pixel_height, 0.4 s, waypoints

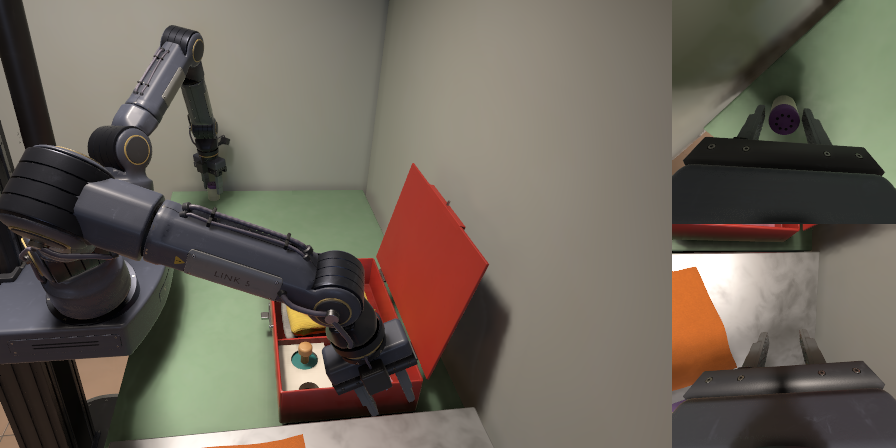R 117 550 458, 41 91 7, 89 -42 16, 44. L -370 771 1499, 5 100 7, 82 0 -57, 54. Base. Camera 815, 4 51 86, 100 -7 0

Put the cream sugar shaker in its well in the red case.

R389398264500500500499 L212187044500500501494
